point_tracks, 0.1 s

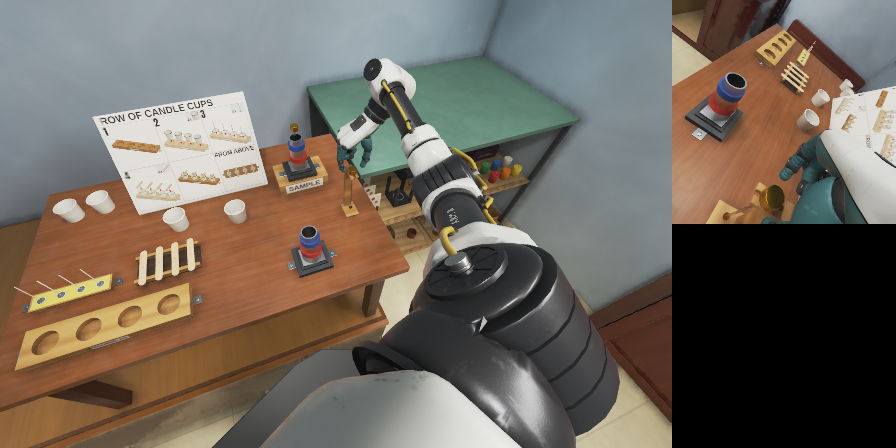R 46 -160 793, 0 62 79, -94 26 -20, 26, tips 15 18 125, 15 74 126, 6 44 74, -10 40 66, -21 39 60. Base. Head -45 52. Camera 721, 0 -62 -79
0: (354.0, 126.1, 0.699)
1: (359.5, 162.8, 0.798)
2: (343.8, 166.5, 0.789)
3: (0.015, 0.018, 0.125)
4: (0.015, 0.074, 0.126)
5: (0.006, 0.044, 0.074)
6: (-0.010, 0.040, 0.066)
7: (-0.021, 0.039, 0.060)
base: (0.000, 0.000, 0.000)
head: (-0.780, 0.904)

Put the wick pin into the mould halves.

0: (353.8, 130.0, 0.706)
1: (359.0, 165.9, 0.805)
2: (344.1, 169.4, 0.797)
3: (0.015, 0.019, 0.125)
4: (0.015, 0.071, 0.126)
5: (0.006, 0.043, 0.074)
